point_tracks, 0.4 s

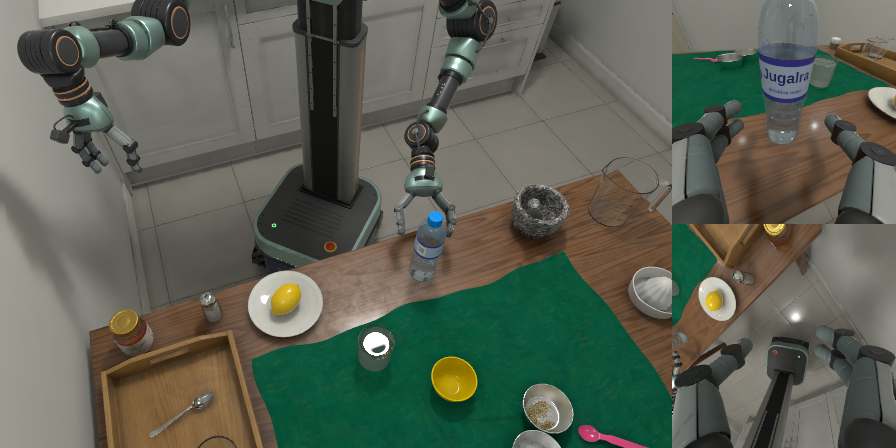R -429 -117 997, 16 70 69, -94 -10 32, 70, tips 0 -44 145, 12 43 146, -12 43 146. L 207 11 1184, -2 94 -33, -100 -2 1, 92, tips 0 55 146, 12 -54 147, -12 -54 147. Camera 1800, 1 -61 -79
0: (84.6, 110.6, 0.914)
1: (134.2, 164.5, 0.983)
2: (97.4, 161.7, 1.012)
3: (0.000, -0.044, 0.145)
4: (0.012, 0.043, 0.146)
5: (-0.012, 0.043, 0.146)
10: (422.4, 180.6, 1.224)
11: (400.1, 227.5, 1.185)
12: (448.6, 228.3, 1.183)
13: (0.000, 0.055, 0.146)
14: (0.012, -0.054, 0.147)
15: (-0.012, -0.054, 0.147)

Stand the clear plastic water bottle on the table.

0: (84.4, 110.8, 0.914)
1: (134.2, 164.8, 0.982)
2: (97.2, 161.9, 1.012)
10: (422.4, 160.1, 1.227)
11: (398.4, 206.1, 1.188)
12: (450.2, 207.0, 1.187)
13: (0.000, 0.059, 0.146)
14: (0.012, -0.058, 0.147)
15: (-0.012, -0.058, 0.147)
